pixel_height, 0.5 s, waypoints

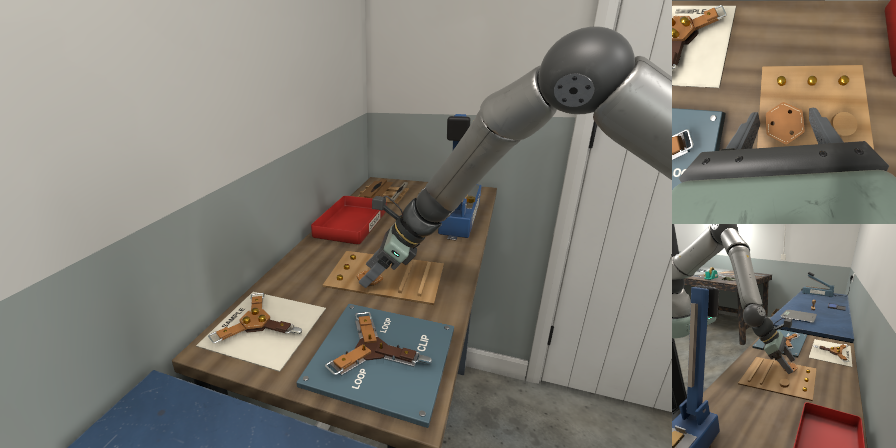R 52 484 797, -60 79 16, 26 0 97, 70. Base. Camera 516, -2 41 91, 100 5 0

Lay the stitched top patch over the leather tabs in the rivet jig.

R368271032500500500474 B500500500
